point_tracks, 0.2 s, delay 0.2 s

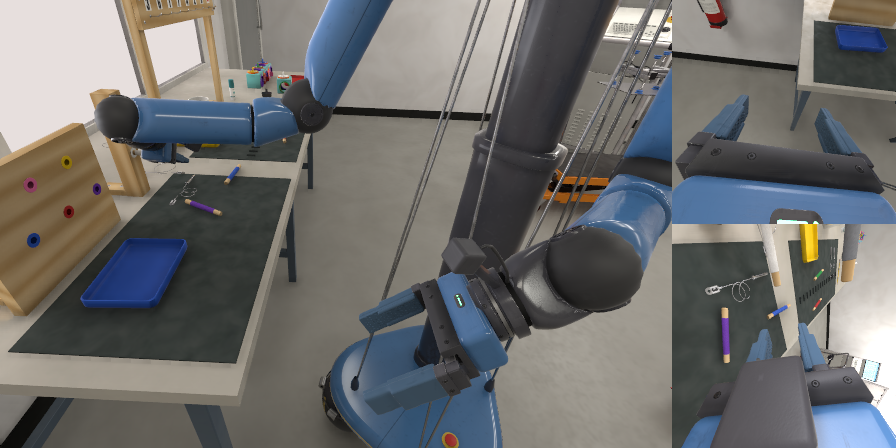R -362 -176 800, 1 0 100, 5 -100 0, 40. L 44 144 374, -84 46 27, 2 -48 88, 94. Base. Camera 489, 4 -82 -57
0: (153.1, 134.6, 0.680)
1: (180.1, 160.7, 0.800)
2: (181.3, 135.1, 0.800)
10: (480.1, 311.0, 0.342)
11: (371.5, 316.9, 0.424)
12: (380.3, 403.1, 0.324)
base: (0.000, 0.000, 0.000)

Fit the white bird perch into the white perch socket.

done
